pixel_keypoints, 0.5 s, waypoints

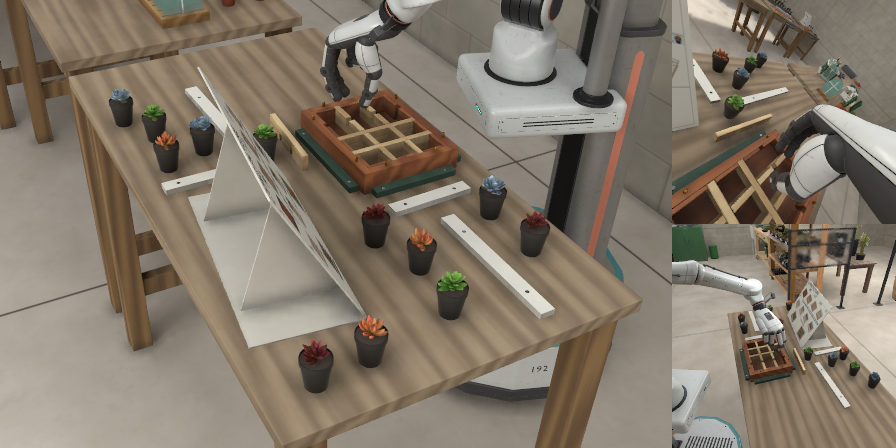R 33 -258 1675, 0 78 63, -79 -39 48, 37, tips 21 37 177, 34 96 178, 9 95 178, -14 57 90, -30 55 83. Base. Camera 914, 1 -80 -60

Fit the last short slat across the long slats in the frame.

R473212508490295513459294499t500500500i500500500m500500500r500500503l500500501 B500500500
